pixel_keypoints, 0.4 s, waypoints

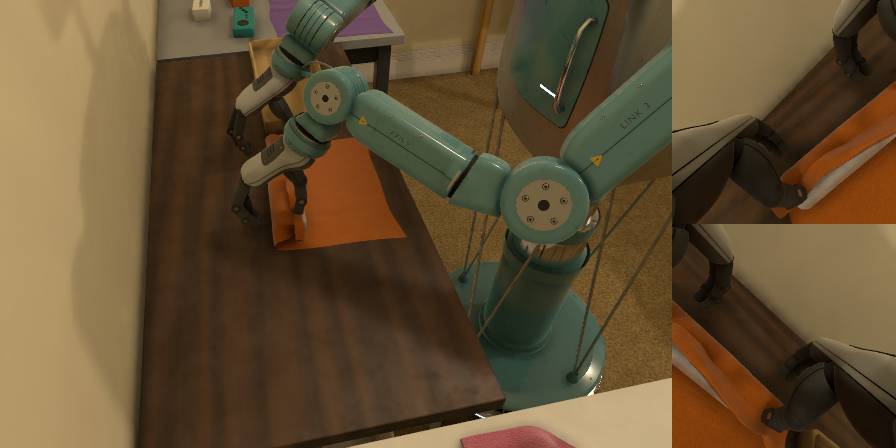R -122 -141 937, 5 70 71, -98 16 -8, 52, tips 14 13 124, 21 80 125, 4 80 125. L -93 -21 819, 6 70 71, 98 -16 8, 53, tips 15 -12 124, 21 -81 125, 4 -80 125. Base. Camera 608, 0 -71 -71

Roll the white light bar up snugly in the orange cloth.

R432291509463376509419385508t502500501i500501500m500500500 L442388508473475507430485507t501498501i501500500m500500500 B500500500
